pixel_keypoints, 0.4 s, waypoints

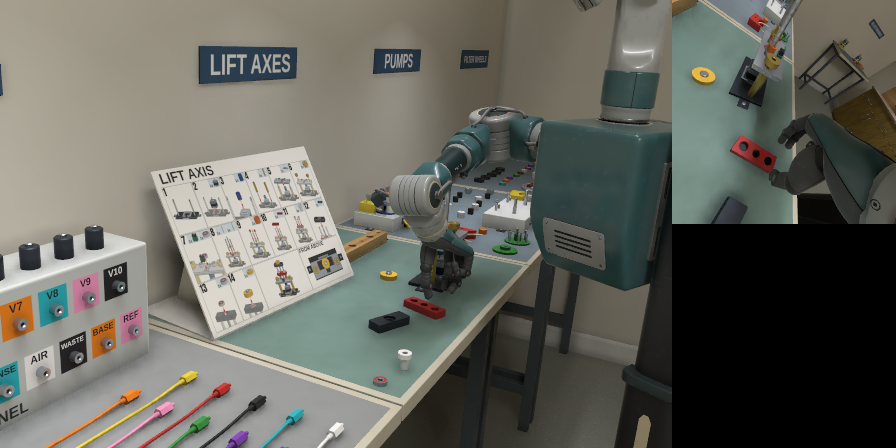R 193 120 1256, -4 96 27, 73 -15 66, 41, tips 15 19 124, 23 75 126, 6 75 125, -10 40 66, -22 39 60. Base. Camera 504, 5 -96 -27

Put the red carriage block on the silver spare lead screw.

R602531509586629507608616510t500500500i500500500m500500500r500500500l501499500 B500500500
